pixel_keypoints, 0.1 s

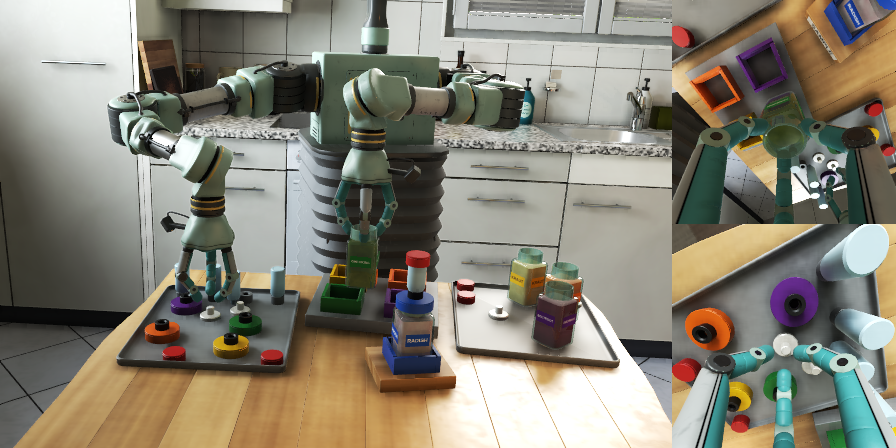R -231 124 1212, -4 96 28, 82 -13 56, 26, tips 0 -21 147, 18 10 147, -18 10 147. L 50 11 1197, -3 96 28, -4 28 -96, 41, tips 0 30 146, 24 -14 146, -24 -14 146. Base. Camera 525, 4 -96 -28

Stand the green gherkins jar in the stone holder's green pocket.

R372506500363603501384596499t500500500i500500499m500500499 L513407510510509515510498503t500489496i486507494m514508494 B500500500
